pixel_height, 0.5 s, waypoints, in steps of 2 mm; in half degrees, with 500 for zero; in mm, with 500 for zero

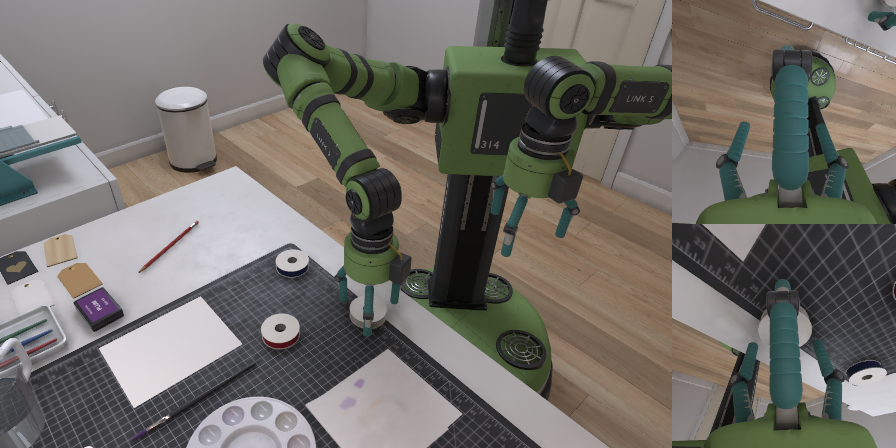R 51 641 607, 0 100 -2, -90 -1 -43, 87. L 272 483 609, 0 100 0, -100 0 9, 102. Camera 1407, 0 60 80, 100 1 0

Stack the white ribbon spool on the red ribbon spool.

R367308383499500500462
